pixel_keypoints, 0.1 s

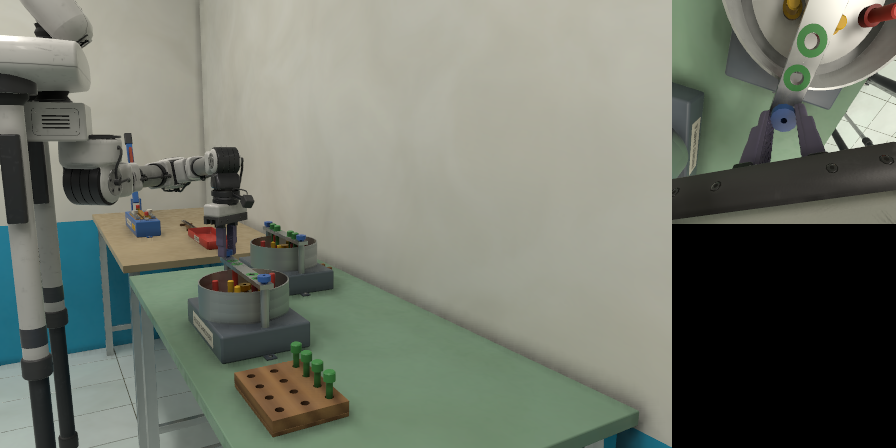R -271 67 1342, -1 99 17, -48 14 -87, 25. Base. Camera 1290, 1 -99 -17

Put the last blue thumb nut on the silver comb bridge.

R390469501397539496386542505 B500500500
